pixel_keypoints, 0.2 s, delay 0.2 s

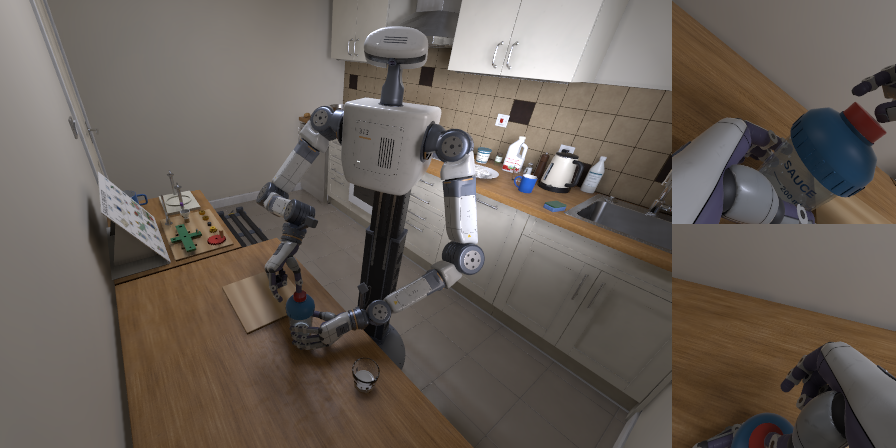R -126 187 827, 29 95 10, -82 30 -49, 27, tips 10 18 125, 15 77 125, 6 43 74, -10 40 66, -22 39 59. L -96 288 899, -89 -4 46, 43 -44 79, 60, tips 18 -14 128, 26 -90 128, 1 -89 132, -12 -104 121, -28 -102 103. Camera 1620, 5 -86 -50

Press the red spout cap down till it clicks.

R439533495461590497443601492t504498500i500500500m500500499r500500500l500500500 L503655500473632493461655506t502463493i498524500m500515499r500501500l500500500
